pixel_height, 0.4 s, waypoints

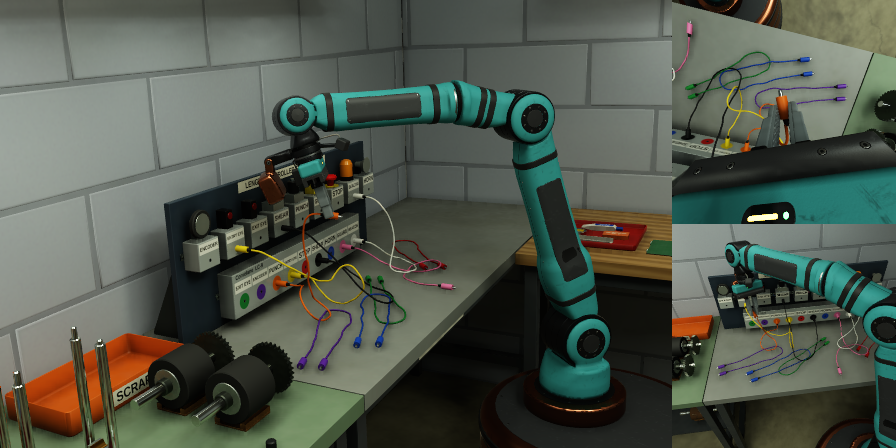R -36 387 1627, 29 96 -6, -6 -5 -100, 14. Camera 668, -1 25 97, 100 5 0

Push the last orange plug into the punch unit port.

R340196295503415499486
